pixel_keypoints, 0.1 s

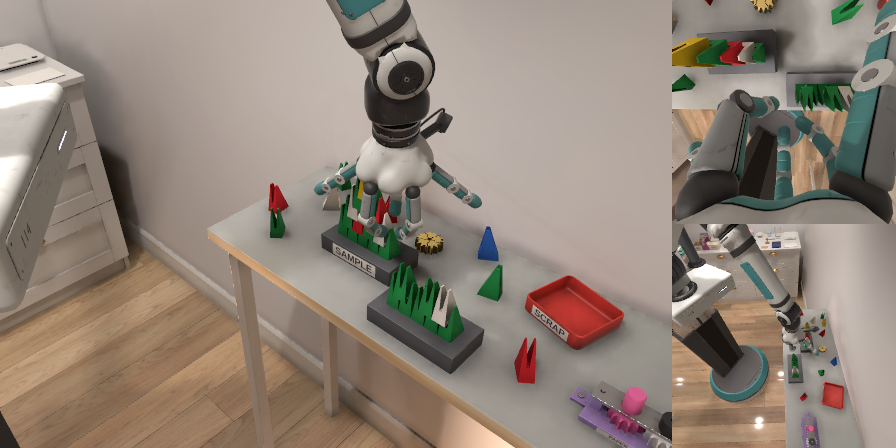R 82 -6 836, 5 71 71, -18 70 -69, 30, tips 0 -23 147, 113 -37 129, 13 19 147, -14 19 146, -112 -37 129. Base. Camera 652, -2 -82 -58

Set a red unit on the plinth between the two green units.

R529364531532445529539481525t500500500i500500500m501500500r500500500l500500500 B500500500
